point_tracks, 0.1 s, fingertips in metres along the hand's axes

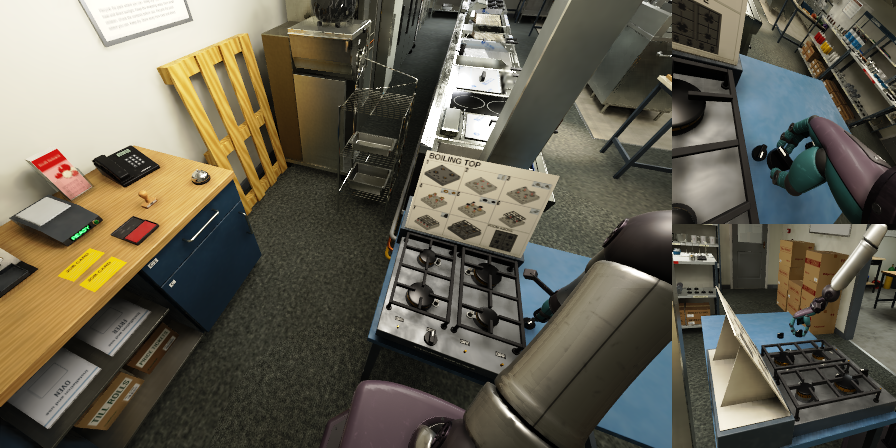R 617 270 769, 0 67 75, 89 -34 30, 29, tips 15 25 124, 24 70 125, 6 69 125, -10 42 56, -22 42 51. Base. Camera 887, 0 -66 -75
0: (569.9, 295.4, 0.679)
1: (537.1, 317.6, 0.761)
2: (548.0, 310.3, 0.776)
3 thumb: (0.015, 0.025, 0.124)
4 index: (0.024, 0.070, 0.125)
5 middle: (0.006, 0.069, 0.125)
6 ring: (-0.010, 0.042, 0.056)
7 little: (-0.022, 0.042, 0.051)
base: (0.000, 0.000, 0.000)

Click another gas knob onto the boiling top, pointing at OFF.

0: (566.8, 305.6, 0.648)
1: (534.1, 325.8, 0.733)
2: (543.2, 321.5, 0.742)
3 thumb: (0.017, 0.047, 0.117)
4 index: (0.022, 0.058, 0.122)
5 middle: (0.006, 0.058, 0.121)
7 little: (-0.021, 0.041, 0.051)
